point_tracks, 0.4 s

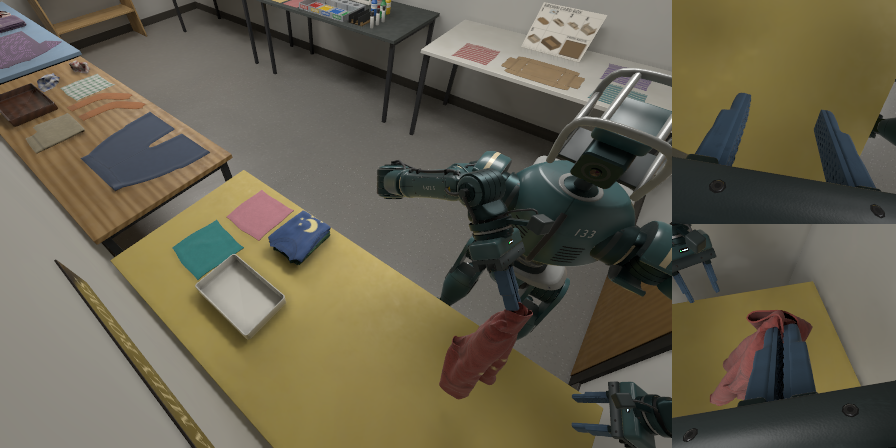R 311 137 563, 27 96 1, -72 22 -66, 3. L 543 419 710, -43 43 79, 45 -66 60, 53. Base. Camera 1125, -2 -62 -78
0: (493.0, 235.4, 0.561)
1: (513.6, 298.3, 0.571)
2: (508.9, 303.2, 0.556)
10: (643.7, 414.0, 0.614)
11: (579.0, 395.5, 0.732)
12: (579.2, 428.8, 0.688)
base: (0.000, 0.000, 0.000)

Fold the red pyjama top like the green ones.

0: (485.1, 246.7, 0.561)
1: (505.5, 310.0, 0.569)
2: (501.2, 314.5, 0.555)
10: (617.8, 388.0, 0.657)
11: (555.1, 380.6, 0.762)
12: (563.6, 414.0, 0.712)
